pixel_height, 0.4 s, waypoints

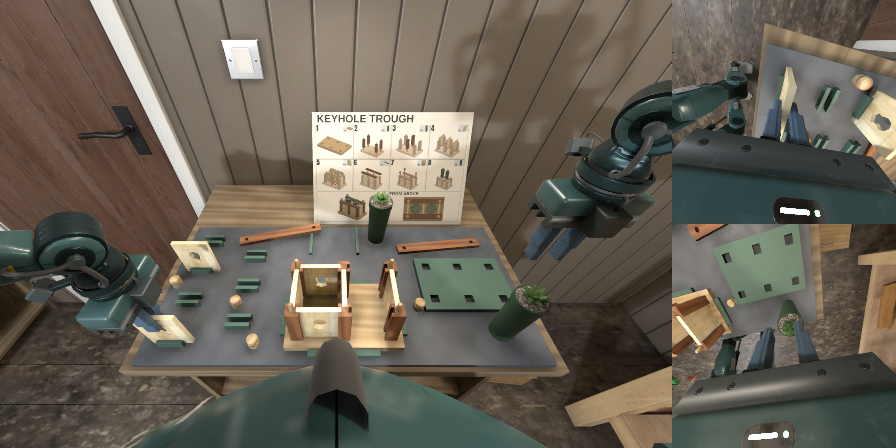R 326 326 267, 0 100 -1, 100 0 0, 28. L -320 458 216, 1 100 -1, 0 1 100, 9. Base. Head 0 45. Camera 556, 0 71 71, 100 0 0

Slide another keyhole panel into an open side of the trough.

R546250230500500500500 L149316115500500500491 B500500500
